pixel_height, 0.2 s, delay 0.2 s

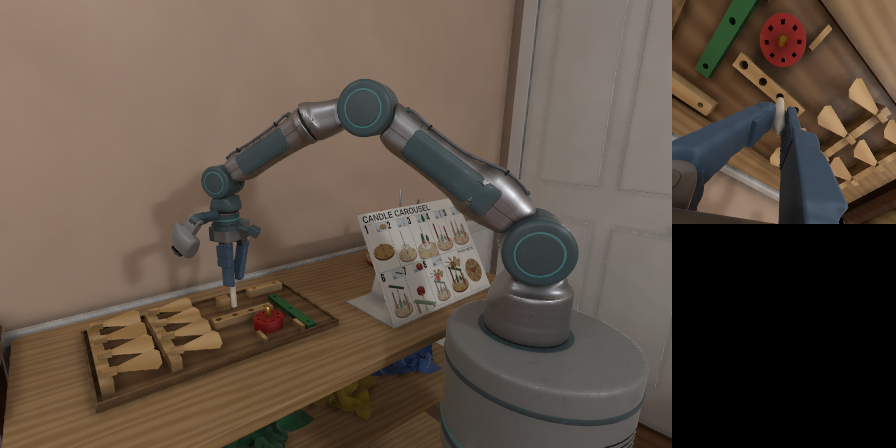R -263 382 917, -1 100 0, -47 0 -88, 12. Base. Camera 507, 0 25 97, 100 0 0

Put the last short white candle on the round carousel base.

R244245201500500500488
